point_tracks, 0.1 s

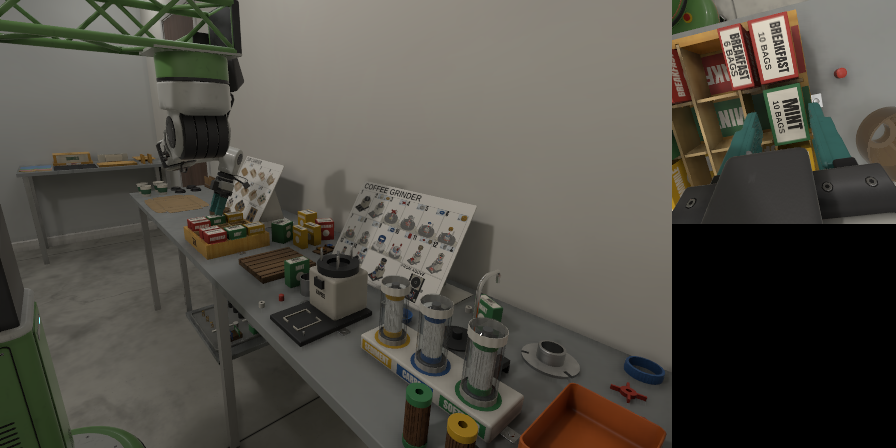R -479 -54 1424, -30 95 7, -60 -25 76, 51. Base. Camera 483, 1 -95 -30
0: (223.6, 180.8, 1.415)
1: (218.4, 211.6, 1.396)
2: (212.4, 207.7, 1.451)
base: (0.000, 0.000, 0.000)

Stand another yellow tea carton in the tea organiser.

0: (236.8, 178.1, 1.406)
1: (229.9, 209.4, 1.382)
2: (226.3, 204.1, 1.462)
